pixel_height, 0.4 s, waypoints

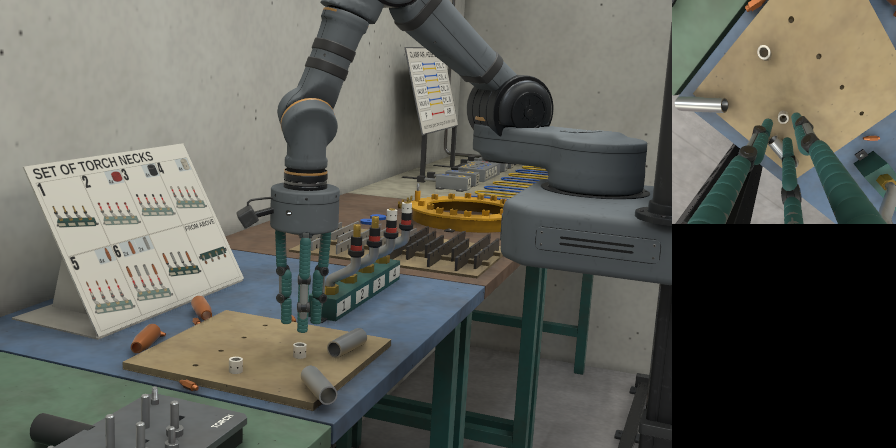R -38 413 1273, 0 100 1, -91 -1 42, 36. Base. Camera 475, 1 21 98, 100 -3 0

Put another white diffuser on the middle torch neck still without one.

R299345018499499500500 B500500500
